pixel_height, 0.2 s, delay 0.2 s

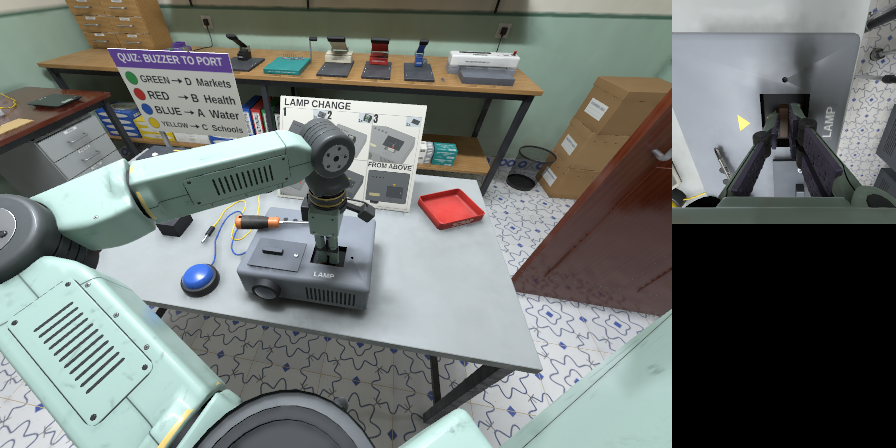R -15 441 356, 0 100 -1, -18 -1 -98, 11. Base. Head -27 45. Camera 541, 0 71 71, 100 0 0

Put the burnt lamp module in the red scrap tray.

R328230166500500500489 B500500500
